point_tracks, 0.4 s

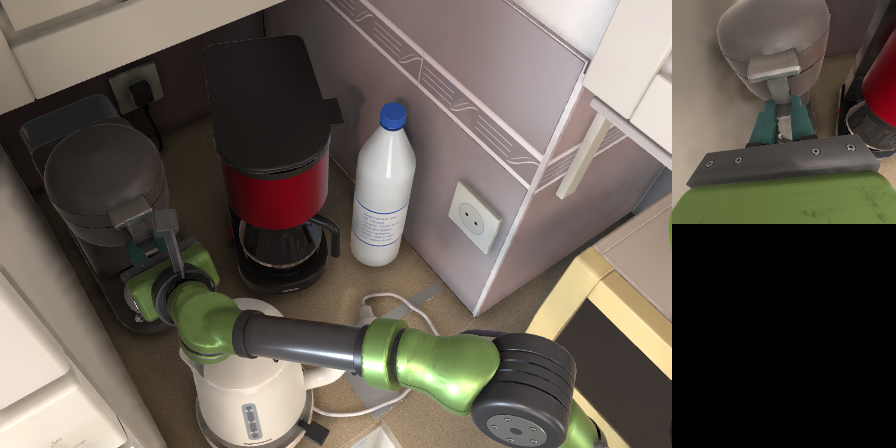R -243 29 815, -52 -35 78, 82 -46 34, 22. Camera 944, 3 -57 -82
0: (176.8, 285.9, 0.722)
1: (130.8, 253.7, 0.807)
2: (160.7, 238.2, 0.822)

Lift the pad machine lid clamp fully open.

0: (178.5, 288.2, 0.718)
1: (133.9, 254.8, 0.805)
2: (160.7, 240.8, 0.818)
